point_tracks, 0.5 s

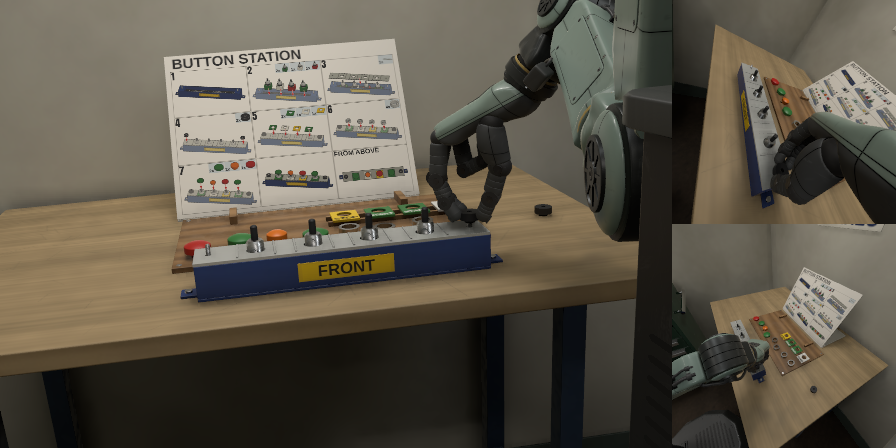R 171 -22 928, 7 95 29, -83 -11 54, 17, tips 20 38 149, 30 73 150, 8 75 150, -13 52 67. Base. Camera 331, -7 -95 -29
0: (467.7, 112.0, 0.893)
1: (482.9, 207.4, 0.918)
2: (455.7, 204.7, 0.938)
3: (0.020, 0.038, 0.149)
4: (0.030, 0.073, 0.150)
5: (0.008, 0.075, 0.150)
6: (-0.013, 0.052, 0.067)
base: (0.000, 0.000, 0.000)

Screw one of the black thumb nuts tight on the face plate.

0: (467.7, 117.8, 0.895)
1: (477.2, 212.2, 0.924)
2: (461.0, 210.5, 0.936)
3: (0.022, 0.053, 0.145)
4: (0.029, 0.067, 0.148)
5: (0.008, 0.067, 0.147)
